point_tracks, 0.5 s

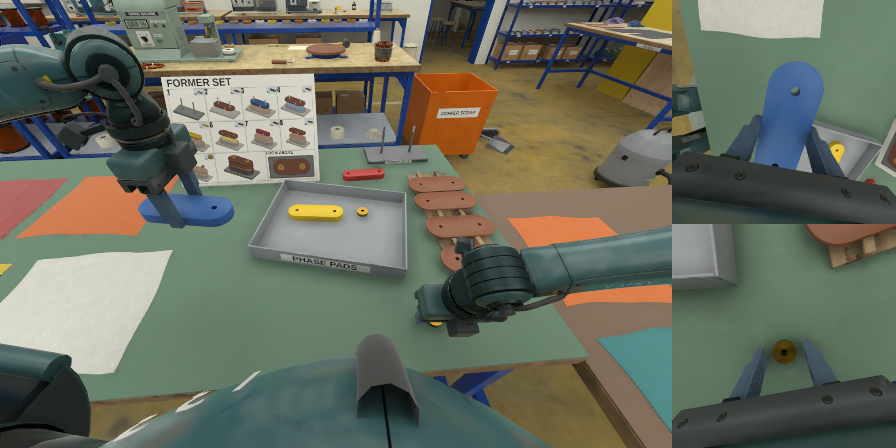R 185 174 473, 0 54 84, 100 0 0, 47. L -251 -28 428, 0 70 71, 10 -71 70, 55. Base. Head 8 45. Camera 1317, 0 -71 -71
0: (462.0, 298.1, 0.372)
1: (416.5, 317.1, 0.473)
2: (452.9, 317.2, 0.473)
10: (147.6, 139.4, 0.342)
11: (195.9, 192.2, 0.454)
12: (173.2, 222.2, 0.402)
base: (0.000, 0.000, 0.000)
head: (0.139, 0.787)

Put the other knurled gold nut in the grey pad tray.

0: (461.2, 297.9, 0.373)
1: (426.9, 316.9, 0.474)
2: (441.7, 317.0, 0.474)
10: (147.3, 139.1, 0.342)
11: (194.4, 193.7, 0.450)
12: (174.7, 219.7, 0.405)
